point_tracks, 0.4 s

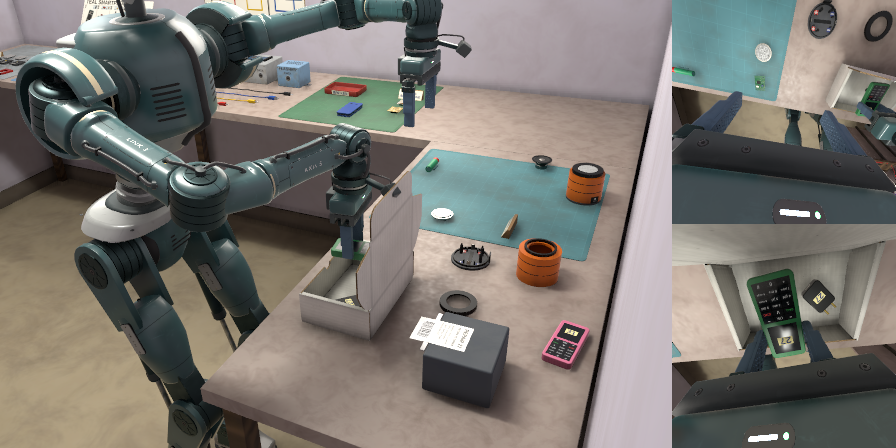R 32 39 1198, 4 87 49, -34 47 -81, 49. L 177 -237 1309, 5 87 49, -46 46 -76, 110. Base. Camera 738, -5 -87 -49
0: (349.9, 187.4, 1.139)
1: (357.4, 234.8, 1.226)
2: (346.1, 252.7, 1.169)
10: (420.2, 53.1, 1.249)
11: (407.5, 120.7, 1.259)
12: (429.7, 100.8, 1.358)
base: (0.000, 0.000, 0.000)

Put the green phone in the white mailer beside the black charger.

0: (357.6, 185.0, 1.152)
1: (365.9, 233.5, 1.232)
2: (353.3, 247.7, 1.188)
10: (420.2, 52.9, 1.249)
11: (407.5, 120.5, 1.259)
12: (429.7, 100.7, 1.358)
